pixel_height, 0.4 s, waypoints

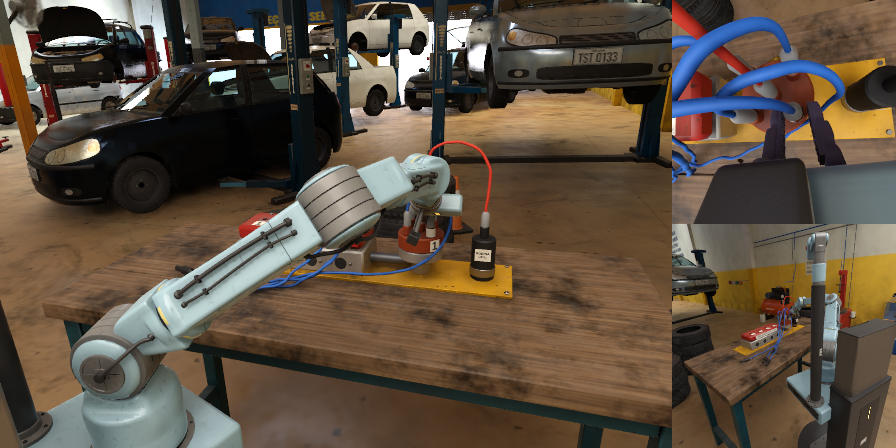R 197 363 1043, 16 69 70, 97 1 -24, 24. Base. Camera 529, -2 33 94, 100 5 0

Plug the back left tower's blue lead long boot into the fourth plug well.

R421213191494511513501 B500500500
